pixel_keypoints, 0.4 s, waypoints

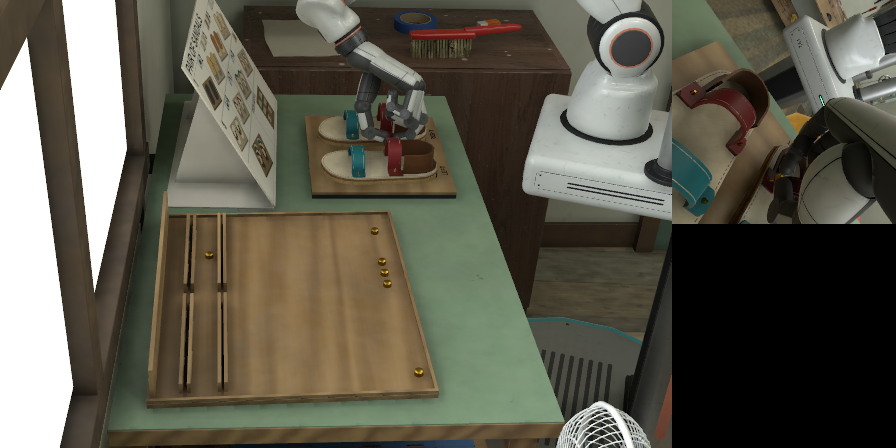R 104 -148 1858, -2 98 18, 99 0 11, 0, tips 24 53 155, 26 80 157, 9 64 89, -14 60 80, -31 59 72. Base. Camera 923, 4 -84 -54

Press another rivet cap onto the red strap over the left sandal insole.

R555286500548382501559383501t501509496i501493496m500500500r500500500l501500500 B500500500
